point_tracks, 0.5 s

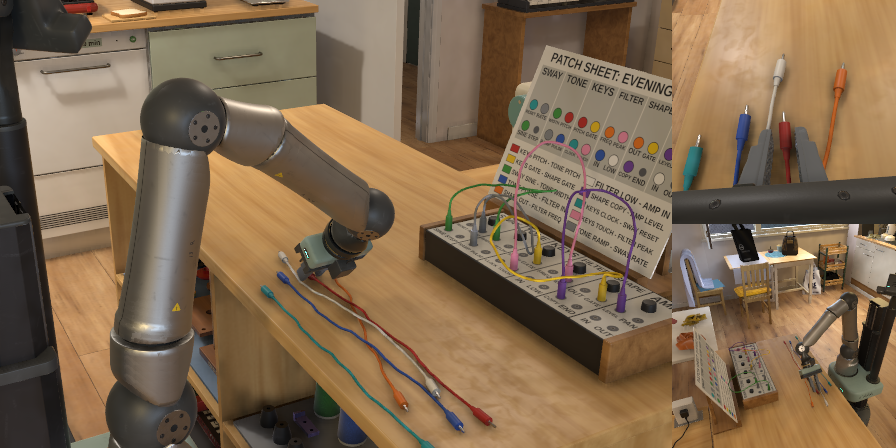R -41 78 1516, -40 42 82, 83 -21 51, 21. Base. Camera 677, 0 -92 -39
0: (339.3, 241.0, 1.418)
1: (300.0, 272.5, 1.506)
2: (320.5, 266.9, 1.527)
base: (0.000, 0.000, 0.000)

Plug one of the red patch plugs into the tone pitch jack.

0: (338.1, 242.3, 1.420)
1: (304.6, 272.4, 1.513)
2: (314.7, 269.6, 1.523)
